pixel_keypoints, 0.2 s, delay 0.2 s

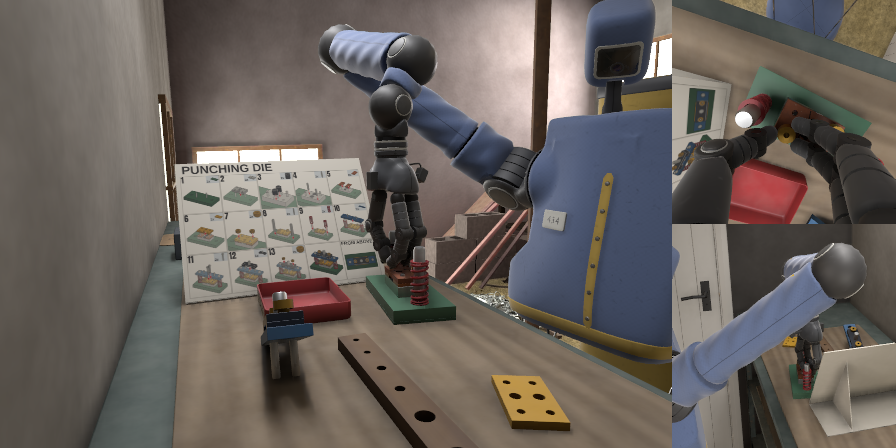R 103 55 855, 3 99 15, 51 12 -85, 17, tips 0 -20 176, 15 19 178, -15 20 177. Camera 281, -3 -99 -15

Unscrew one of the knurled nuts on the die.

R553445499550542487559543510t500511496i500491497m500493499
